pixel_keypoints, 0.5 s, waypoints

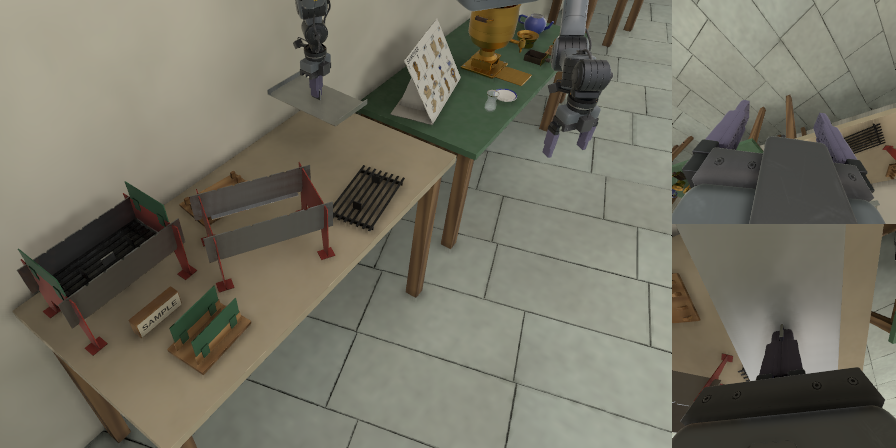R -63 -425 1757, 0 70 71, 64 -55 54, 4. L 598 -200 1424, 0 71 71, -95 22 -22, 94. Base. Camera 1937, -1 -71 -71

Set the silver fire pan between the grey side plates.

R479249498478301500481299497 L741325500 B464440664
